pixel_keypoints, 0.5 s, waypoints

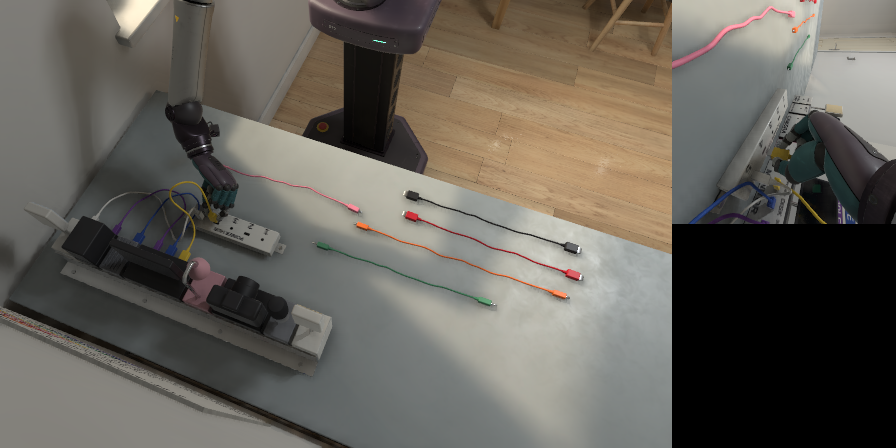R -279 -23 1072, -27 92 28, 93 33 -17, 5, tips 16 32 124, 16 60 125, 7 45 63, -10 43 56, -22 42 50. Base. Camera 1797, -1 -43 -90

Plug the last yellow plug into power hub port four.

R387411501376483504383486505t501511497i502488496m500500500r500500500l500500500 B500500500
